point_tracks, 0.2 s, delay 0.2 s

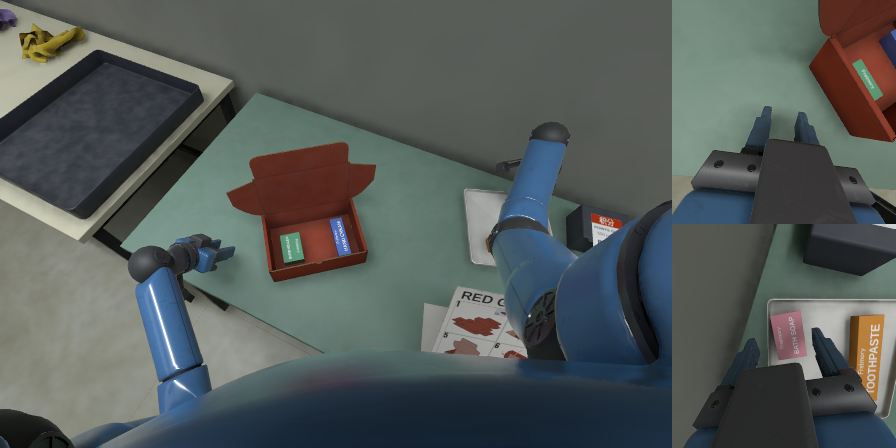R 558 -96 912, 35 43 83, 9 87 -48, 76. L -296 64 843, 30 -7 95, 89 38 -26, 35. Base. Head -12 61. Camera 833, 0 -48 -88
0: (539.6, 164.5, 0.812)
1: (525.6, 175.6, 0.935)
2: (538.5, 203.4, 0.889)
10: (188.3, 255.1, 0.729)
11: (230.6, 251.8, 0.836)
12: (213.7, 243.3, 0.850)
base: (0.000, 0.000, 0.000)
head: (-0.210, 1.066)

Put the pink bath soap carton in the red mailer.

0: (541.2, 165.5, 0.811)
1: (526.8, 176.4, 0.935)
2: (539.7, 204.3, 0.888)
10: (187.9, 255.1, 0.730)
11: (230.2, 251.7, 0.836)
12: (213.3, 243.3, 0.851)
